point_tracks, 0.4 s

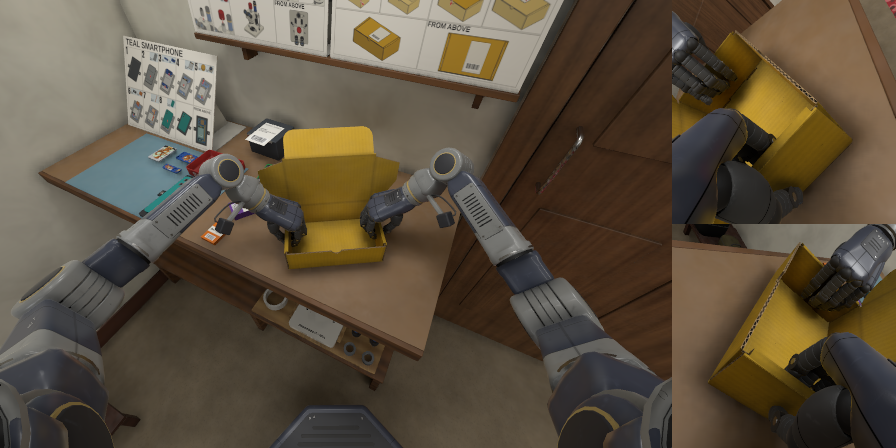R 107 22 701, -6 58 81, -100 2 -8, 3, tips 16 39 121, 23 57 124, 5 58 124, -12 60 120, -27 84 110. L -115 42 698, 0 59 81, -99 -8 6, 3, tips 16 -35 124, 21 -54 125, 3 -51 124, -12 -48 121, -27 -50 109. Base. Head 0 50. Camera 586, 0 -64 -77
0: (387.2, 201.3, 0.603)
1: (381.7, 231.6, 0.702)
2: (372.9, 231.8, 0.700)
3: (0.016, 0.039, 0.121)
4: (0.023, 0.057, 0.124)
5: (0.005, 0.058, 0.124)
6: (-0.012, 0.060, 0.120)
7: (-0.027, 0.084, 0.110)
10: (282.1, 210.1, 0.601)
11: (285.0, 239.3, 0.699)
12: (293.9, 240.1, 0.697)
13: (0.016, -0.035, 0.124)
14: (0.021, -0.054, 0.125)
15: (0.003, -0.051, 0.124)
16: (-0.012, -0.048, 0.121)
17: (-0.027, -0.050, 0.109)
base: (0.000, 0.000, 0.000)
head: (-0.001, 0.871)

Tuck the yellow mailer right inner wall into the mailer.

0: (384.3, 206.0, 0.616)
1: (380.8, 235.3, 0.714)
2: (373.1, 235.6, 0.713)
3: (0.019, 0.067, 0.107)
4: (0.020, 0.040, 0.117)
5: (0.004, 0.051, 0.121)
6: (-0.012, 0.058, 0.120)
7: (-0.027, 0.088, 0.109)
10: (283.1, 210.0, 0.601)
11: (286.6, 239.3, 0.699)
12: (294.4, 240.0, 0.697)
13: (0.013, -0.072, 0.104)
14: (0.019, -0.030, 0.112)
15: (0.004, -0.044, 0.120)
16: (-0.011, -0.045, 0.120)
